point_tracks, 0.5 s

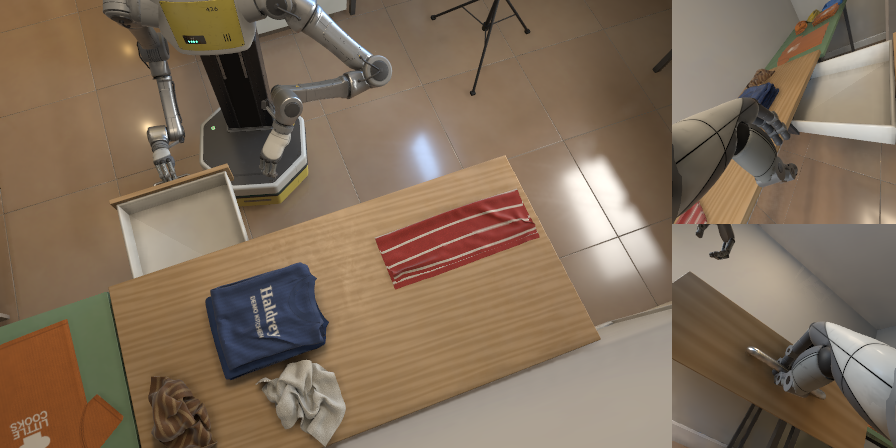R -627 -161 1911, 31 94 12, 14 8 -99, 0, tips 18 45 133, 25 53 135, 6 49 133, -11 50 130. L -216 -202 1667, -4 40 92, 43 -82 38, 40, tips 14 -23 134, 25 -79 135, 6 -79 135, -12 -79 131. Base. Camera 2459, 0 -33 -94
0: (162.4, 151.7, 1.897)
1: (173.7, 181.4, 1.921)
2: (172.8, 181.4, 1.902)
3: (0.018, 0.045, 0.133)
4: (0.025, 0.053, 0.135)
5: (0.006, 0.049, 0.133)
6: (-0.011, 0.050, 0.130)
10: (268.3, 143.7, 1.557)
11: (275.4, 156.4, 1.678)
12: (267.1, 170.0, 1.656)
13: (0.014, -0.023, 0.134)
14: (0.025, -0.079, 0.135)
15: (0.006, -0.079, 0.135)
16: (-0.012, -0.079, 0.131)
base: (0.000, 0.000, 0.000)

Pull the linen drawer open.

0: (162.1, 150.2, 1.899)
1: (173.4, 180.0, 1.923)
2: (172.4, 179.9, 1.903)
3: (0.015, 0.073, 0.120)
4: (0.019, 0.033, 0.126)
5: (0.005, 0.044, 0.130)
6: (-0.011, 0.048, 0.129)
10: (268.3, 143.6, 1.557)
11: (275.5, 156.1, 1.678)
12: (267.1, 169.8, 1.656)
14: (0.025, -0.078, 0.135)
15: (0.006, -0.079, 0.136)
